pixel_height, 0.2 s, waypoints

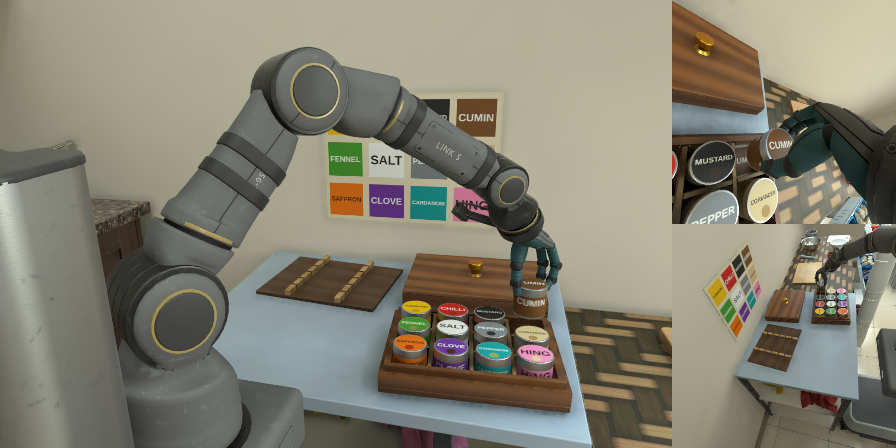R 298 362 781, 0 100 -1, 85 1 53, 43, tips 14 10 105, 18 66 105, 3 66 105. Base. Camera 478, -1 30 95, 100 3 0

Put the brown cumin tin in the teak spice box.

R529292103500500500485t501515498i499490499m500495500 B500500500
